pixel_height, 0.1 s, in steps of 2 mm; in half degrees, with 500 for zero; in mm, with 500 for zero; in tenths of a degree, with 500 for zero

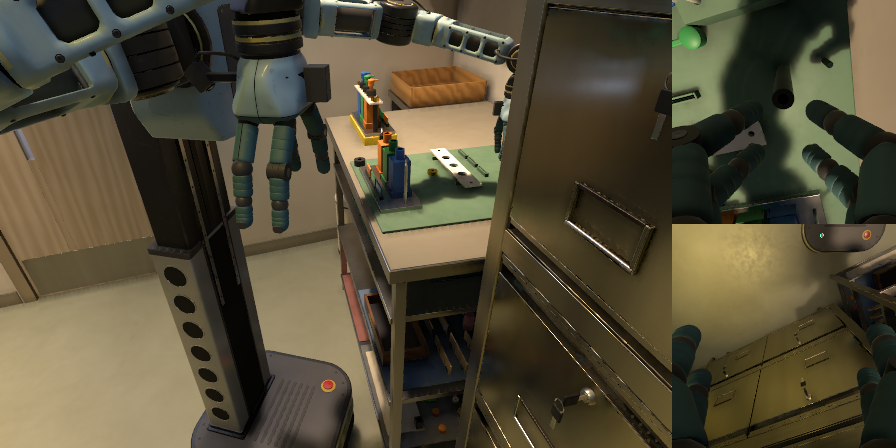R -63 193 399, 0 100 0, 29 0 96, 112, tips 19 -66 131, 19 66 131, -19 66 131, -19 -66 131. L 402 406 968, -1 100 0, -11 0 -99, 29, tips 19 23 131, 19 -22 131, -19 -22 131, -19 22 131. Base. Camera 1402, -3 52 85, 100 6 0

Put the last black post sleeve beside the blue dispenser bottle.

R287185605 L507150498500500499501i500499500m500500500r500500500
